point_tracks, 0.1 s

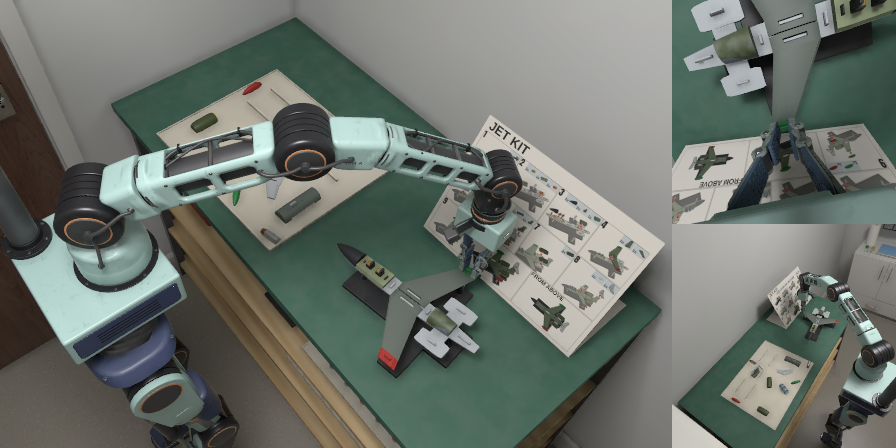R 277 86 1331, 0 60 80, -72 -55 41, 15. Base. Camera 1203, 0 -60 -80
0: (480.8, 230.3, 1.235)
1: (477.2, 270.0, 1.323)
2: (463.2, 260.0, 1.338)
base: (0.000, 0.000, 0.000)

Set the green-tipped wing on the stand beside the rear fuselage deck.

0: (480.8, 230.6, 1.236)
1: (478.6, 271.3, 1.323)
2: (461.8, 259.3, 1.340)
